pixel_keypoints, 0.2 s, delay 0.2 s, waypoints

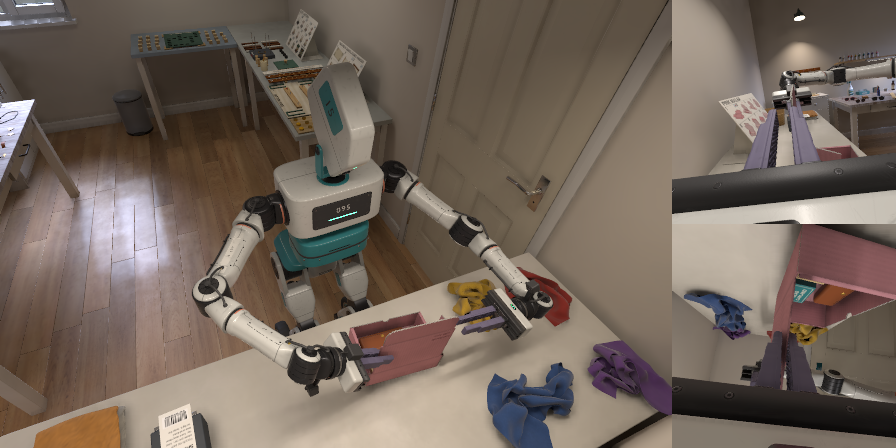R 129 341 930, 76 16 63, -41 -64 65, 7. L 322 254 908, -92 12 -37, -35 -66 66, 17. Base. Camera 1054, 2 -72 -69

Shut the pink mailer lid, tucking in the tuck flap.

R511705499546705503543695498 L671618475628638496635652502 B500500500
